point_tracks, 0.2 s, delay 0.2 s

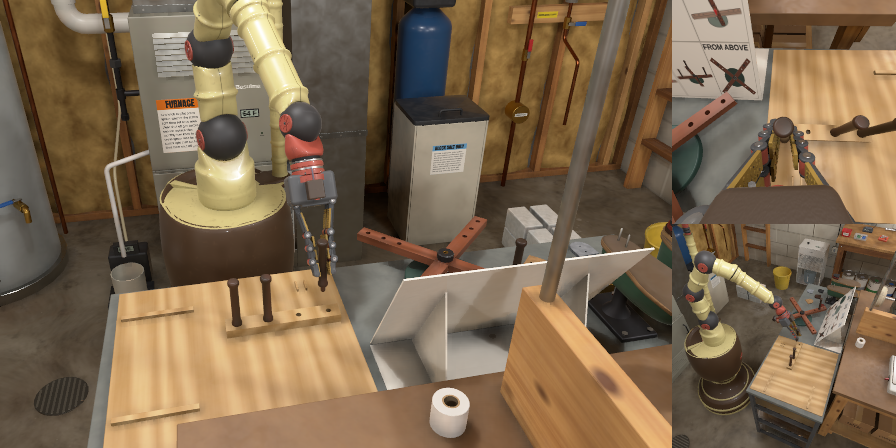R -26 80 1163, 15 99 0, -95 15 -26, 15. Base. Camera 793, 1 -85 -52
0: (311.9, 203.2, 1.163)
1: (330.0, 263.1, 1.168)
2: (312.7, 266.1, 1.159)
base: (0.000, 0.000, 0.000)

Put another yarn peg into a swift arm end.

0: (355.3, 179.9, 1.206)
1: (375.9, 236.2, 1.217)
2: (363.4, 239.7, 1.205)
